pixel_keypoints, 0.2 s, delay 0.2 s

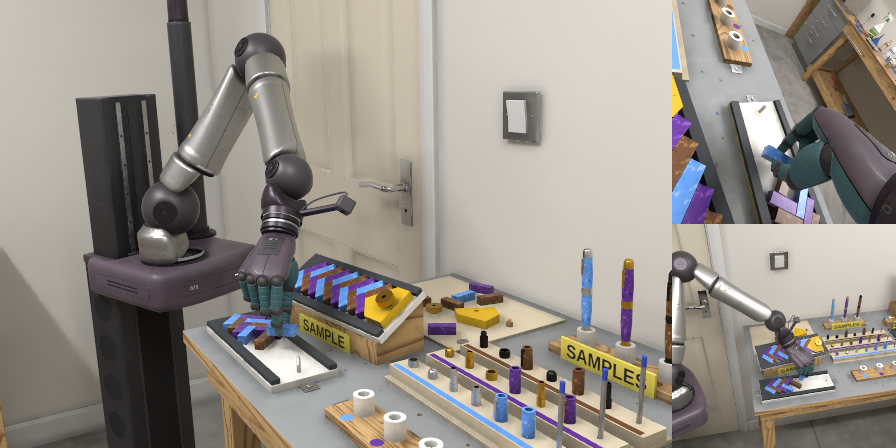R -84 152 1082, 5 98 21, -28 22 -93, 4, tips 15 33 124, 16 58 125, 7 45 63, -10 43 56, -22 41 51. Base. Camera 1295, -4 -97 -22

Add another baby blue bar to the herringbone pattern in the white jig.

R434553513441662511438669515t502513496i502488496m500500500r500500500l500500501 B500500500
